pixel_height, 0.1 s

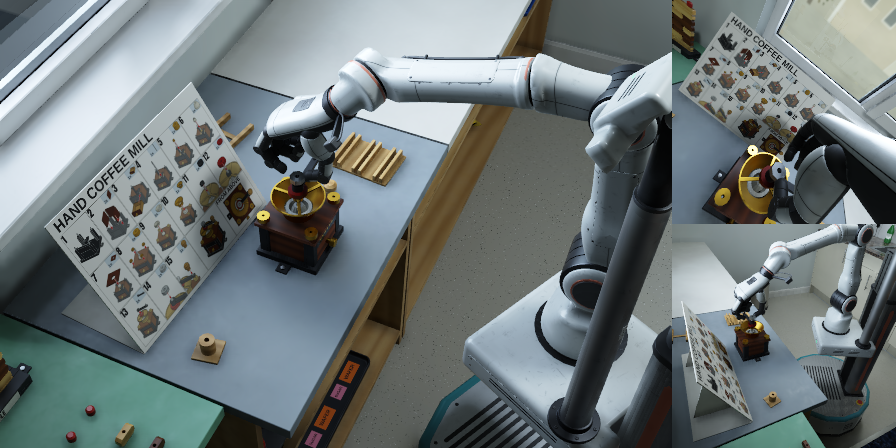R -81 1218 1217, 0 100 0, -91 0 41, 18, tips 23 38 155, 24 94 157, 9 62 105, -14 58 92, -31 57 83. Base. Camera 1389, 0 74 67, 100 1 0

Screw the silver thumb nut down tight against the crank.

R291180171500500500499t501502500i500499500m500500500r500499502l501500500 B500500500
